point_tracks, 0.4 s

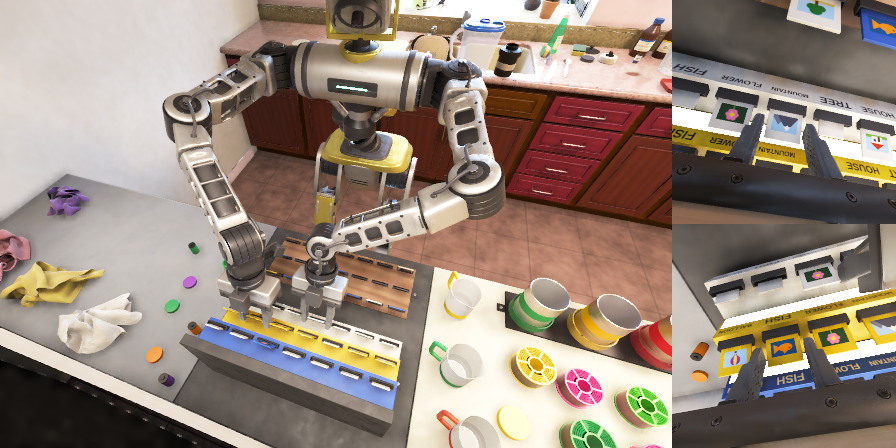R -171 200 650, -4 79 61, 94 23 -24, 46. L -44 217 695, -10 88 47, 95 23 -23, 46. Base. Camera 714, -3 -65 -76
0: (247.3, 278.2, 0.577)
1: (241.5, 312.0, 0.657)
2: (268.8, 321.2, 0.642)
10: (319.6, 276.5, 0.638)
11: (329.4, 322.6, 0.687)
12: (302.4, 313.9, 0.702)
base: (0.000, 0.000, 0.000)

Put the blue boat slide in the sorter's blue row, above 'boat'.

0: (249.2, 269.3, 0.581)
1: (243.3, 304.0, 0.662)
2: (270.5, 313.0, 0.646)
10: (321.6, 269.5, 0.643)
11: (331.1, 315.7, 0.692)
12: (304.3, 307.2, 0.707)
